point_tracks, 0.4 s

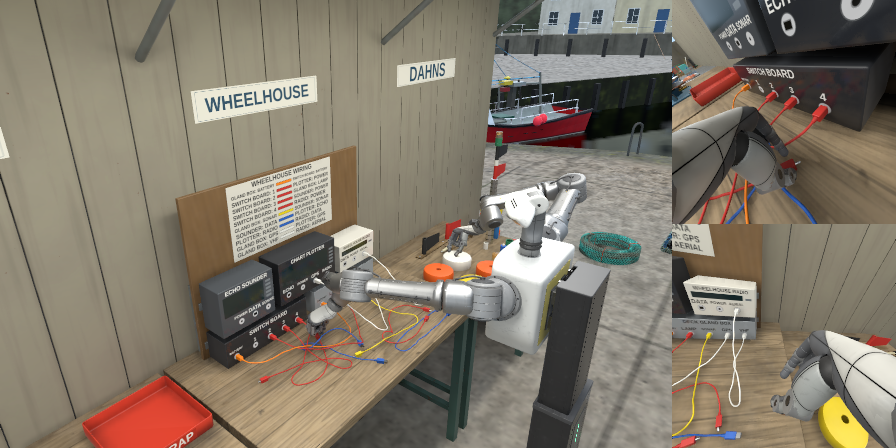R 515 120 2073, -36 91 19, -40 -34 85, 16, tips 15 28 134, 16 73 135, 7 47 80, -11 44 71. L -79 440 1924, -6 82 57, 93 -16 33, 10, tips 16 -32 134, 16 -70 135, 7 -47 80, -11 -44 71. Base. Camera 1168, -3 -92 -38
0: (463.4, 225.4, 2.050)
1: (454.6, 251.9, 2.058)
2: (449.6, 248.7, 2.088)
3: (0.015, 0.028, 0.134)
4: (0.016, 0.073, 0.135)
5: (0.007, 0.047, 0.080)
6: (-0.011, 0.044, 0.071)
10: (316.6, 309.7, 1.856)
11: (319.0, 329.9, 1.929)
12: (312.1, 331.7, 1.919)
13: (0.016, -0.032, 0.134)
14: (0.016, -0.070, 0.135)
15: (0.007, -0.047, 0.080)
16: (-0.011, -0.044, 0.071)
base: (0.000, 0.000, 0.000)

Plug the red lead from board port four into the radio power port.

0: (463.4, 225.4, 2.049)
1: (454.6, 251.9, 2.057)
2: (449.6, 248.7, 2.087)
3: (0.015, 0.027, 0.134)
4: (0.016, 0.074, 0.135)
10: (316.9, 312.7, 1.857)
11: (318.8, 332.8, 1.930)
12: (312.6, 334.4, 1.921)
13: (0.015, -0.033, 0.134)
14: (0.017, -0.068, 0.135)
15: (0.007, -0.047, 0.081)
16: (-0.011, -0.044, 0.072)
